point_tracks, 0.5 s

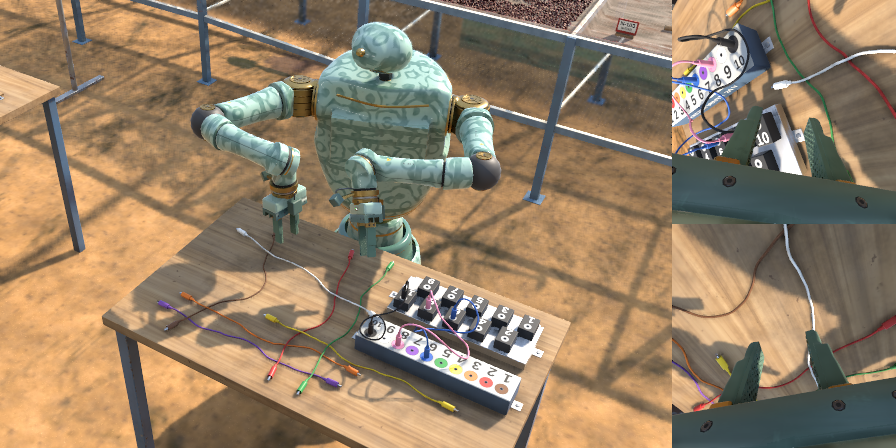R -125 24 1952, 2 84 54, 66 -41 63, 44. L 78 68 1904, 5 100 5, -30 -4 95, 44. Base. Camera 1341, 4 -79 -61
0: (283.3, 191.7, 1.888)
1: (277.0, 237.9, 1.932)
2: (294.6, 227.3, 1.972)
10: (364.3, 202.1, 1.897)
11: (362.4, 249.7, 1.934)
12: (371.1, 251.4, 1.873)
base: (0.000, 0.000, 0.000)

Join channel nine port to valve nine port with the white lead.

0: (265.4, 193.3, 1.986)
1: (247.0, 227.8, 2.052)
2: (263.5, 217.4, 2.092)
10: (343.2, 218.7, 1.929)
11: (357.2, 261.9, 1.972)
12: (348.7, 267.9, 1.914)
